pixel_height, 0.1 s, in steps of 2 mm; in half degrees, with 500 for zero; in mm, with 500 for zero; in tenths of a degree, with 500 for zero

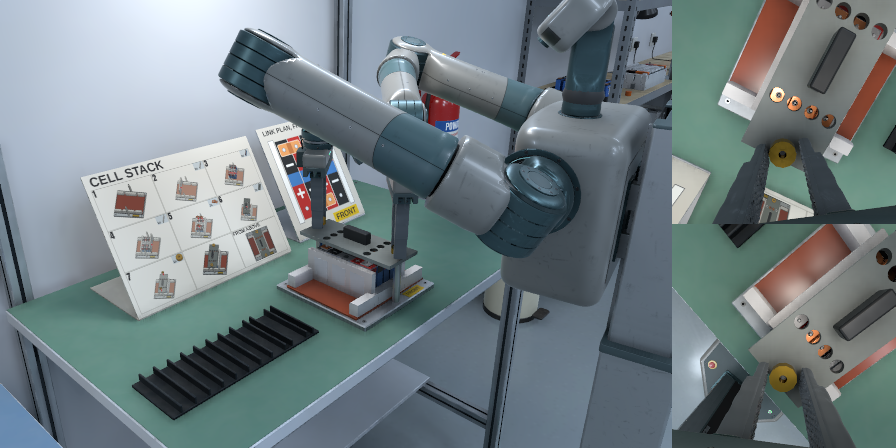R 129 526 1096, 0 100 0, -2 0 100, 36. L -33 525 1237, 0 100 0, -11 0 -99, 36. Base. Camera 1510, 0 40 92, 100 -1 0

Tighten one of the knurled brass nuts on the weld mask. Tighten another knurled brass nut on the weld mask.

R398246492500429500500 L318218492500429500500 B500500500
